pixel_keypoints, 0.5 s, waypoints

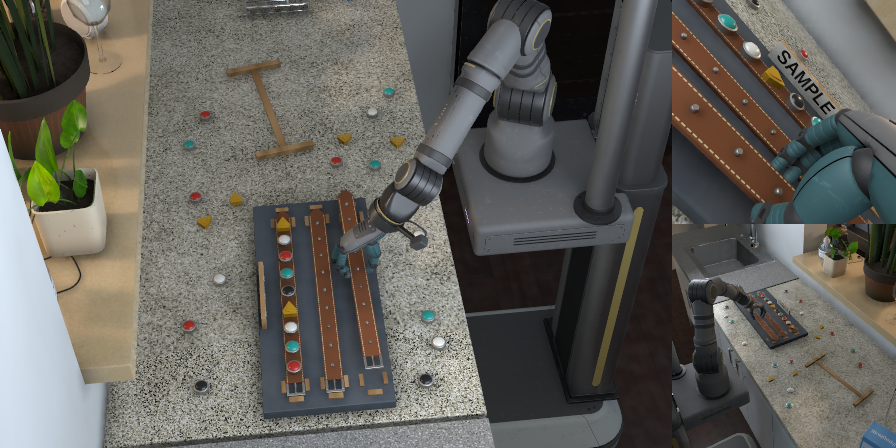R 38 81 1908, 3 69 72, -99 10 -5, 25, tips 12 20 104, 17 58 105, 3 58 105. Base. Camera 1481, -3 -69 -72

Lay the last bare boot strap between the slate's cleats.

R524517495533586494517589495t501513497i499491498m500495499 B500500500
